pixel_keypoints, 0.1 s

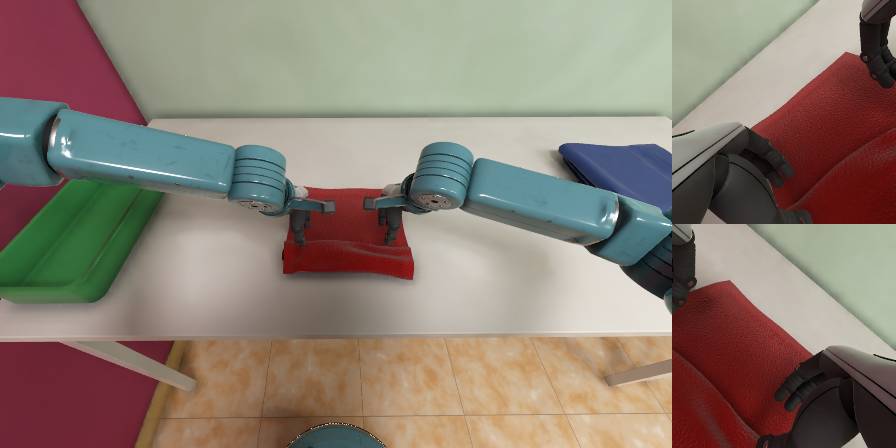R 104 11 552, -8 73 67, 0 -68 74, 37, tips 15 21 124, 21 74 125, 4 73 125. L -68 16 545, 8 74 67, 0 68 -74, 37, tips 15 -21 124, 21 -73 125, 4 -73 125. Base. Head 0 50. Camera 1293, 0 -64 -77

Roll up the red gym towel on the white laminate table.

R563439499551528496547495504t500500500i500499500m500500500 L455439508465528504467496511t499500500i500500500m500501500 B500500500
